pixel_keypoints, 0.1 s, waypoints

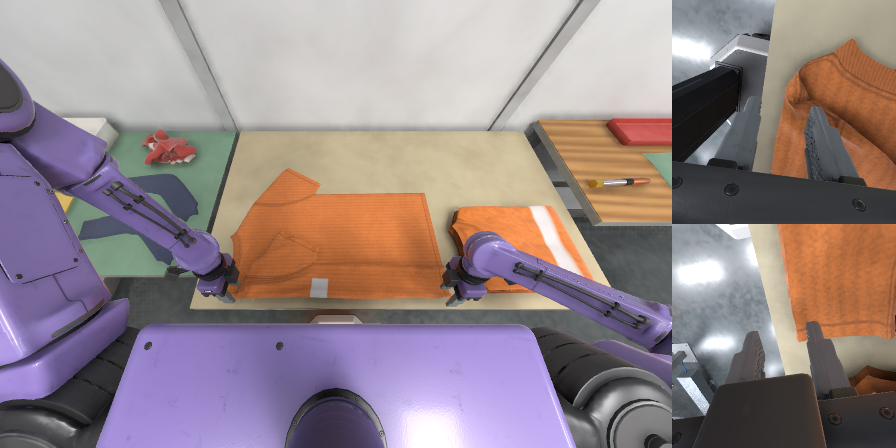R 314 194 619, 0 65 76, 0 -76 65, 40. L -291 186 623, 0 65 76, 0 -76 65, 40. Base. Head 0 62. Camera 1500, 0 -47 -88

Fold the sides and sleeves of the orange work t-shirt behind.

R632544497615593502608564500 L377540497399559499392589501 B500500500 E500500
